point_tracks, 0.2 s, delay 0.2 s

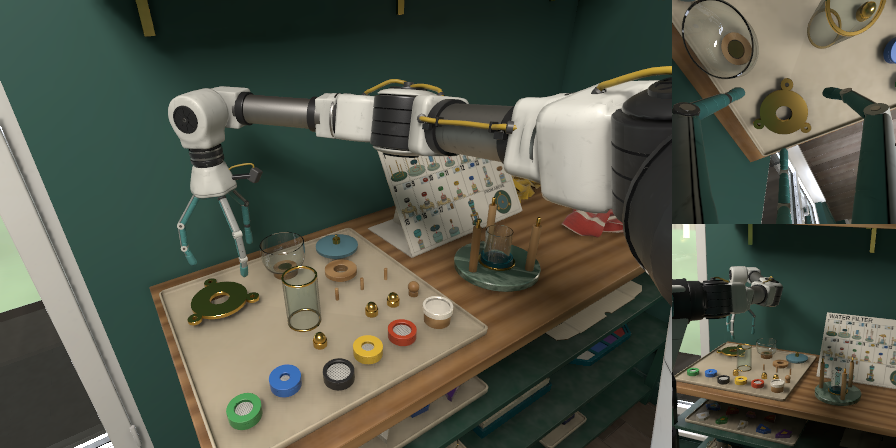R -221 67 858, 7 88 46, -40 45 -80, 131, tips 0 -72 200, 62 36 200, -62 36 200. Base. Camera 575, -6 -88 -47
0: (216.4, 202.5, 0.803)
1: (248.8, 237.8, 0.918)
2: (203.9, 275.3, 0.798)
3: (0.000, -0.072, 0.200)
4: (0.062, 0.036, 0.200)
5: (-0.062, 0.036, 0.200)
base: (0.000, 0.000, 0.000)

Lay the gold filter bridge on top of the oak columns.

0: (203.1, 231.4, 0.827)
1: (236.0, 261.9, 0.944)
2: (190.6, 302.1, 0.823)
5: (-0.062, 0.035, 0.200)
